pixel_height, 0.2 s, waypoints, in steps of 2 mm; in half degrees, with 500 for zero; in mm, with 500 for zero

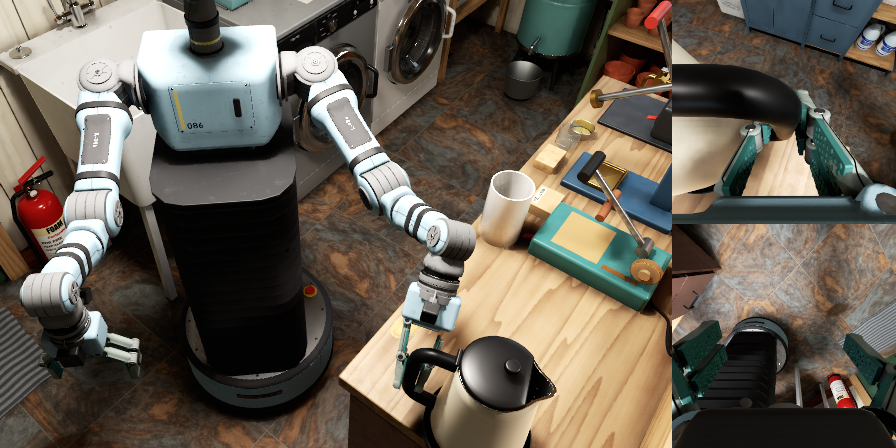R -411 921 486, 0 100 0, -99 0 -10, 120. L 122 858 443, -26 72 -64, -94 -5 33, 22. Camera 1864, 0 74 67, 100 0 0

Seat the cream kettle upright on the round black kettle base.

R097370471500500500501 L409376503500500501531
